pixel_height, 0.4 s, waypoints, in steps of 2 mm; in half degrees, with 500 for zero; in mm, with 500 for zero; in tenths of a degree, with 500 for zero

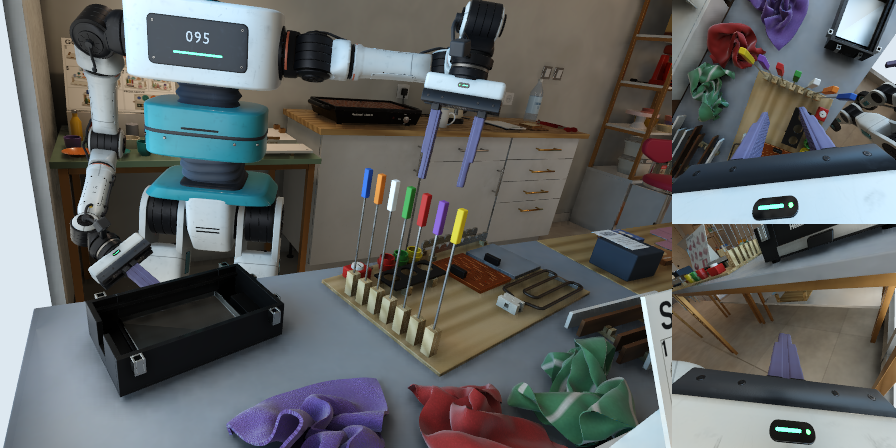R -310 565 828, 84 39 -38, -53 43 -73, 0. L 209 198 743, -10 97 -20, -92 -1 39, 56. Base. Camera 1241, 4 38 92, 99 -11 0

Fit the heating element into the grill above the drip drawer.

R166298338500500500501 L490222479505530492500 B500500500
